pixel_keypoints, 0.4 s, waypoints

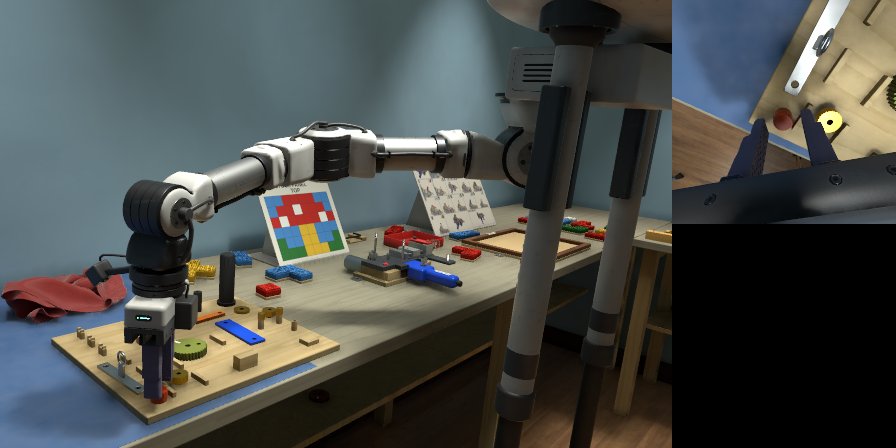R -228 200 714, -7 98 21, 1 -21 98, 36. Base. Camera 397, 7 -98 -20

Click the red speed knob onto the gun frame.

R324605501321742526326731477 B500500500
